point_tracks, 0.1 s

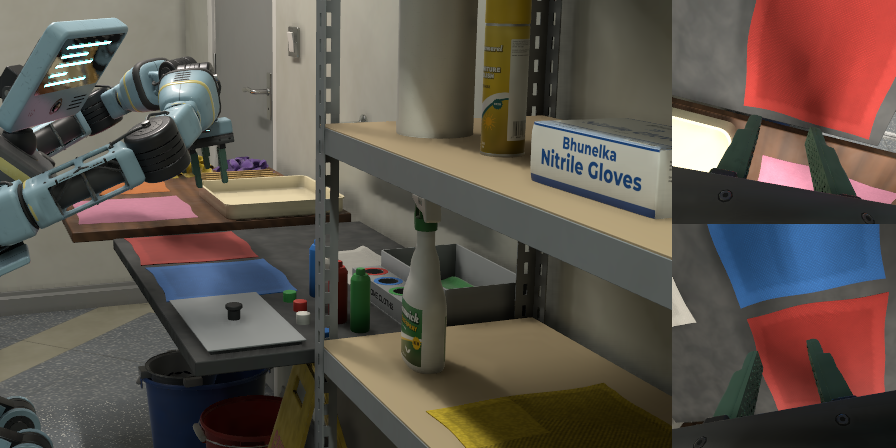R -260 -93 2206, 12 96 26, -94 20 -28, 43. L -319 -132 2385, 13 95 27, -94 20 -27, 43. Base. Camera 576, 1 -98 -22
0: (201.7, 121.8, 2.174)
1: (225.4, 175.5, 2.215)
2: (195.9, 181.1, 2.197)
10: (185.1, 112.3, 2.353)
11: (180.1, 167.1, 2.377)
12: (207.5, 161.9, 2.394)
base: (0.000, 0.000, 0.000)

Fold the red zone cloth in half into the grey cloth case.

0: (202.9, 122.4, 2.174)
1: (226.4, 176.1, 2.214)
2: (196.8, 181.6, 2.197)
10: (186.2, 112.7, 2.353)
11: (181.0, 167.5, 2.377)
12: (208.4, 162.4, 2.394)
base: (-0.026, 0.008, 0.033)
